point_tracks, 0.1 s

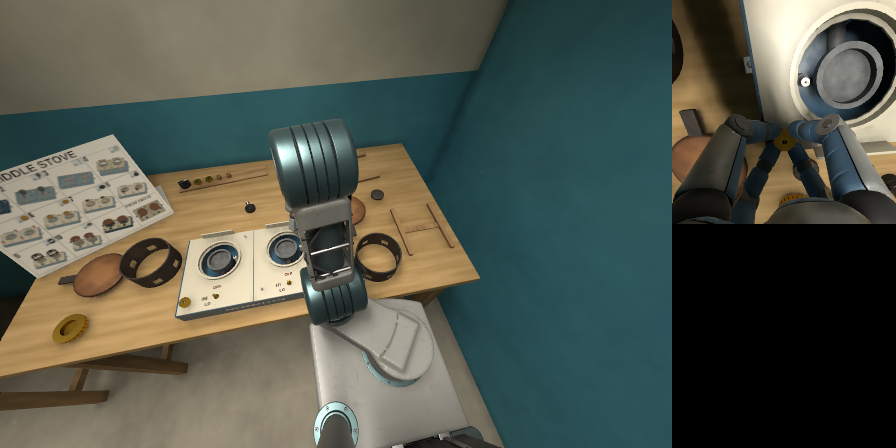R -95 2 774, 0 58 81, -77 -52 37, 21, tips 0 -19 157, 21 0 157, 0 21 158, -19 0 157. Base. Head -11 55. Camera 707, 0 -57 -82
0: (302.3, 199.7, 0.676)
1: (311.0, 226.7, 0.766)
2: (302.2, 220.4, 0.782)
3: (0.000, -0.019, 0.157)
4: (0.021, 0.000, 0.157)
5: (0.000, 0.021, 0.158)
6: (-0.019, 0.000, 0.157)
base: (0.000, 0.000, 0.000)
head: (-0.186, 0.961)

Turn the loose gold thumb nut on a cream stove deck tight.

0: (302.4, 199.2, 0.676)
1: (307.7, 226.0, 0.767)
2: (305.2, 220.2, 0.781)
3: (0.000, 0.001, 0.146)
4: (-0.009, 0.000, 0.140)
5: (0.000, -0.010, 0.139)
6: (0.008, 0.000, 0.140)
